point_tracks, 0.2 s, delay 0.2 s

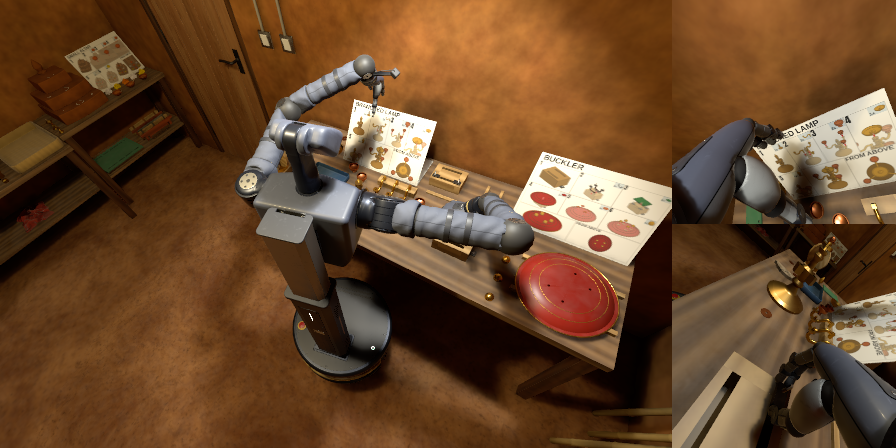R 448 2 1297, 7 56 83, -82 -44 36, 28, tips 14 25 124, 23 68 125, 7 68 124, -10 43 56, -22 42 51. L 165 -486 1273, 12 59 80, -32 78 -53, 96, tips 15 12 123, 21 -106 124, 4 -106 125, -13 -107 122, -28 -104 102. Base. Camera 1165, -12 -59 -80
0: (452.9, 205.6, 1.198)
1: (451.5, 226.1, 1.288)
2: (440.3, 220.9, 1.306)
3: (0.014, 0.025, 0.124)
4: (0.023, 0.068, 0.125)
5: (0.007, 0.068, 0.124)
6: (-0.010, 0.043, 0.056)
7: (-0.022, 0.042, 0.051)
10: (376.1, 71.2, 1.178)
11: (372.9, 109.1, 1.243)
12: (380.4, 92.1, 1.304)
13: (0.015, 0.012, 0.123)
14: (0.021, -0.106, 0.124)
15: (0.004, -0.106, 0.125)
16: (-0.013, -0.107, 0.122)
17: (-0.028, -0.104, 0.102)
base: (0.000, 0.000, 0.000)

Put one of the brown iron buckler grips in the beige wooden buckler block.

0: (452.7, 205.6, 1.199)
1: (452.2, 226.4, 1.288)
2: (439.4, 220.6, 1.308)
3: (0.014, 0.021, 0.125)
4: (0.023, 0.072, 0.126)
5: (0.007, 0.072, 0.125)
7: (-0.022, 0.042, 0.052)
